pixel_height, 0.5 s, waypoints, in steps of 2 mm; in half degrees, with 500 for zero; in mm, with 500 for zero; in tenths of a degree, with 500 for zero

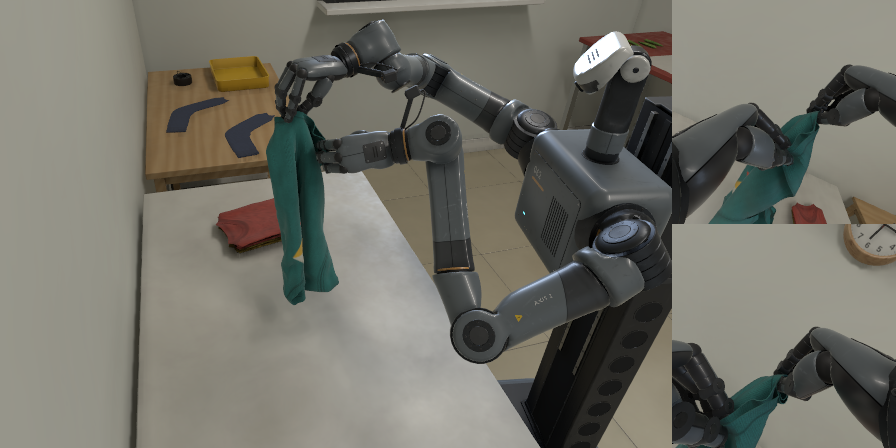R -77 401 913, -49 82 -28, -71 -57 -42, 0, tips 15 37 124, 24 51 125, 6 51 124, -13 48 121. L -12 463 902, -62 39 67, 75 5 66, 0, tips 16 -40 125, 24 -53 126, 6 -52 126, -13 -48 121. Base. Camera 1671, 1 58 81, 100 -2 0

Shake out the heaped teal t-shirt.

R292110637500478499500t504524491i499484493m500495498r500500500 L329141615478519496500t504475490i499514494m500510495r500499500 B500500500
